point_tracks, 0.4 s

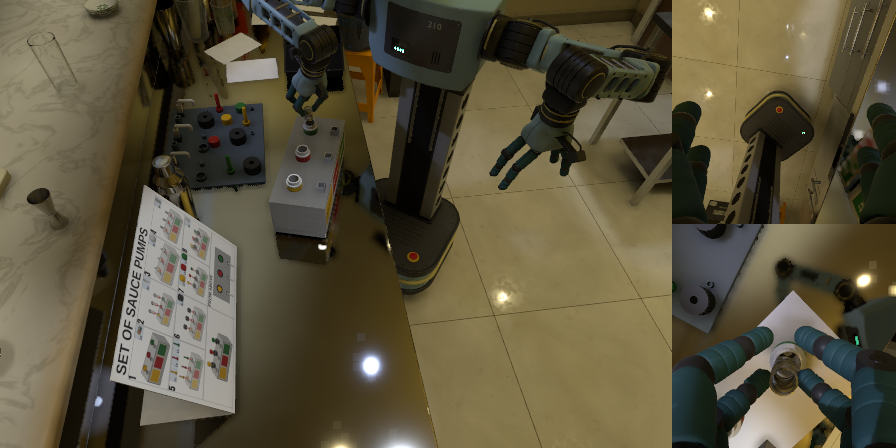R -83 -318 1230, -19 38 91, 81 -46 37, 14, tips 18 -15 131, 19 15 131, -19 17 132, -19 -17 132. L 383 -105 910, 0 60 80, -96 22 -16, 112, tips 19 66 131, 19 -66 131, -19 -66 131, -19 66 131. Base. Camera 1000, 0 -60 -80
0: (310.5, 73.4, 1.122)
1: (298.7, 106.0, 1.224)
2: (309.2, 101.3, 1.236)
3: (0.018, -0.015, 0.131)
4: (0.019, 0.015, 0.131)
5: (-0.019, 0.017, 0.132)
6: (-0.019, -0.017, 0.132)
10: (551.8, 122.6, 0.814)
11: (498.9, 176.3, 0.900)
12: (558.7, 163.1, 0.921)
13: (0.019, 0.066, 0.131)
14: (0.019, -0.066, 0.131)
15: (-0.019, -0.066, 0.131)
16: (-0.019, 0.066, 0.131)
base: (0.000, 0.000, 0.000)

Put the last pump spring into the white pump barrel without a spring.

0: (311.2, 75.0, 1.125)
1: (299.8, 107.3, 1.228)
2: (310.4, 102.6, 1.240)
5: (-0.019, 0.007, 0.128)
6: (-0.019, -0.007, 0.128)
10: (551.5, 122.5, 0.814)
11: (498.6, 176.3, 0.900)
12: (558.4, 163.1, 0.921)
